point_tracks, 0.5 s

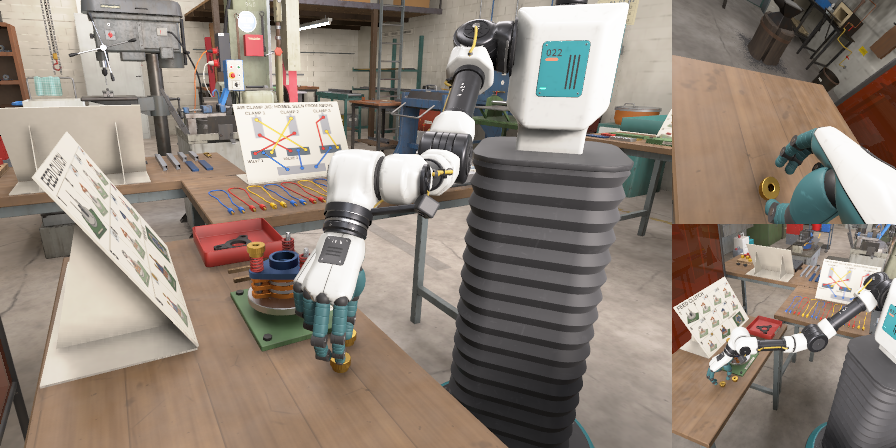R 6 153 573, 0 95 33, -35 30 -89, 38, tips 15 21 124, 24 73 125, 6 73 125, -10 41 66, -21 39 60. Base. Camera 373, 1 -95 -33
0: (340.0, 255.4, 0.534)
1: (346.6, 328.7, 0.598)
2: (331.5, 352.6, 0.547)
3: (0.015, 0.021, 0.124)
4: (0.024, 0.073, 0.125)
5: (0.006, 0.073, 0.125)
6: (-0.010, 0.041, 0.066)
7: (-0.021, 0.039, 0.060)
base: (0.000, 0.000, 0.000)

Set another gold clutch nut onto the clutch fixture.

0: (340.2, 271.2, 0.541)
1: (346.7, 342.0, 0.606)
2: (331.8, 366.7, 0.555)
3: (0.016, 0.021, 0.124)
base: (0.000, 0.000, -0.001)
